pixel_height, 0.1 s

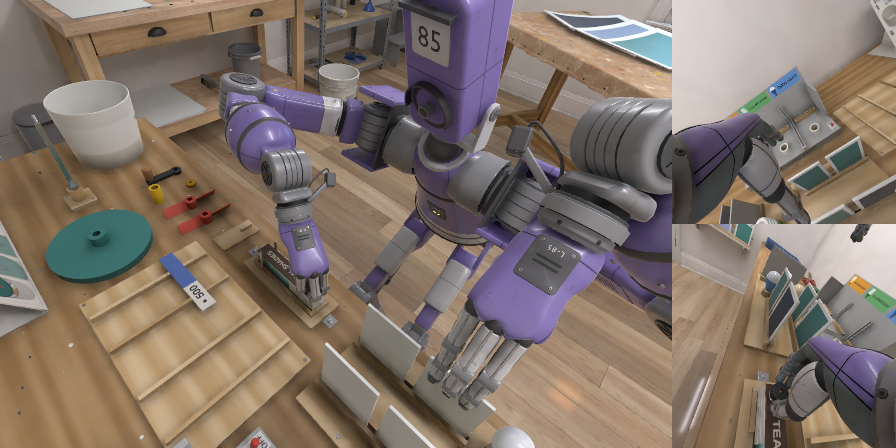R -7 565 401, 0 100 0, 36 0 -93, 24, tips 15 26 125, 24 65 126, 6 66 125, -10 41 66. L 163 333 179, 0 100 0, 69 0 72, 96, tips 15 12 123, 21 -106 124, 4 -106 125, -13 -107 122. Base. Camera 632, 5 71 71, 100 -7 0

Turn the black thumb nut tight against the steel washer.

R311283068501514500498t500498499i500499499m500495500r500500500 L472336299 B500500500
